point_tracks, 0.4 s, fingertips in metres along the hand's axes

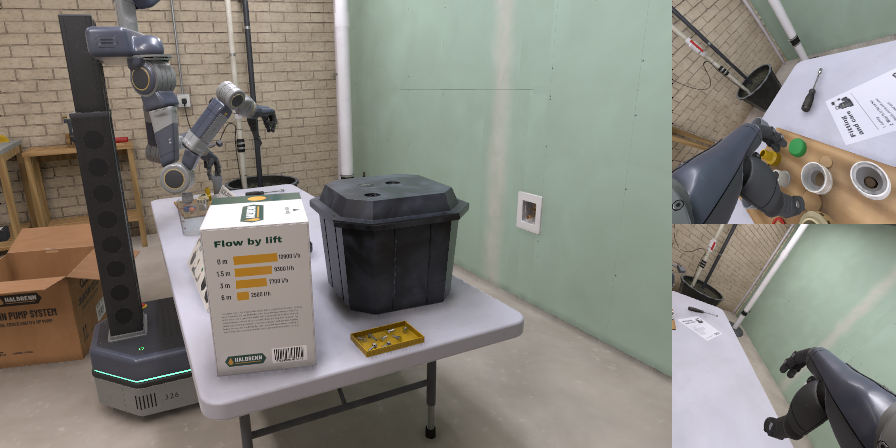R -244 -306 1698, 21 76 62, 37 -65 67, 67, tips 15 6 125, 24 88 125, 7 87 125, -10 40 66, -21 39 59. L -606 -240 2451, 4 96 28, -19 28 -94, 74, tips 15 -3 124, 23 -91 125, 7 -92 125, -10 -40 66, -22 -39 60. Base. Camera 1107, -4 -96 -28
0: (252.9, 102.4, 1.624)
1: (258.0, 140.8, 1.669)
2: (269.7, 127.5, 1.727)
3 thumb: (0.015, 0.006, 0.125)
4 index: (0.024, 0.088, 0.125)
5 middle: (0.007, 0.087, 0.125)
6 ring: (-0.010, 0.040, 0.066)
7 little: (-0.021, 0.039, 0.059)
10: (210.4, 150.4, 2.417)
11: (208.9, 176.4, 2.407)
12: (216.9, 172.9, 2.495)
13 thumb: (0.015, -0.003, 0.124)
14 index: (0.023, -0.091, 0.125)
15 middle: (0.007, -0.092, 0.125)
16 ring: (-0.010, -0.040, 0.066)
17 little: (-0.022, -0.039, 0.060)
base: (0.000, 0.000, 0.000)

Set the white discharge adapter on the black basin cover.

0: (252.9, 102.4, 1.624)
1: (257.9, 140.8, 1.669)
2: (269.8, 127.4, 1.727)
3 thumb: (0.016, 0.005, 0.124)
4 index: (0.024, 0.087, 0.126)
5 middle: (0.006, 0.087, 0.124)
10: (211.8, 159.2, 2.429)
11: (210.4, 185.1, 2.418)
12: (218.3, 181.3, 2.507)
14 index: (0.023, -0.092, 0.125)
17 little: (-0.021, -0.039, 0.059)
